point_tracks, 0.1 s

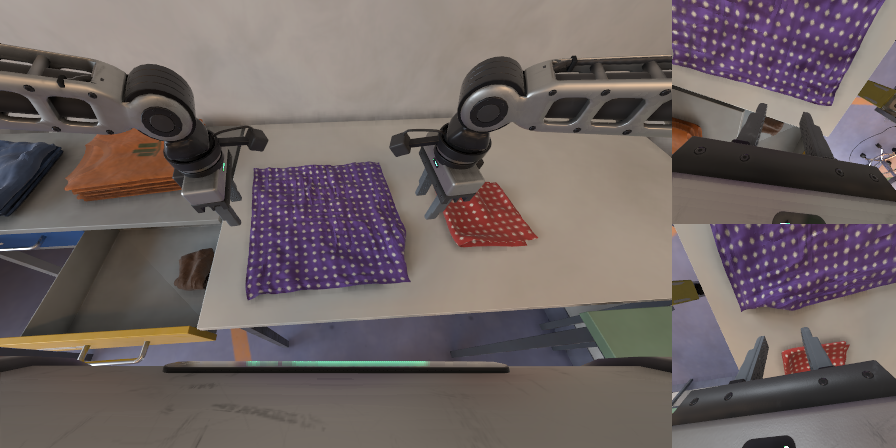R 176 -43 447, 0 50 87, -14 -86 49, 46. L -194 -31 439, 0 49 87, 18 86 -48, 46. Base. Head 0 57. Camera 1326, 0 -54 -84
0: (453.9, 153.5, 0.343)
1: (431.9, 215.0, 0.430)
2: (420.5, 187.2, 0.463)
10: (201.4, 161.1, 0.335)
11: (232.5, 221.8, 0.423)
12: (233.7, 193.1, 0.455)
base: (0.000, 0.000, 0.000)
head: (0.001, 1.001)

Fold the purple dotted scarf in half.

0: (454.6, 154.0, 0.342)
1: (432.4, 215.4, 0.430)
2: (420.9, 187.5, 0.463)
10: (201.7, 161.1, 0.335)
11: (232.6, 221.8, 0.423)
12: (233.8, 193.1, 0.455)
base: (0.007, 0.000, 0.040)
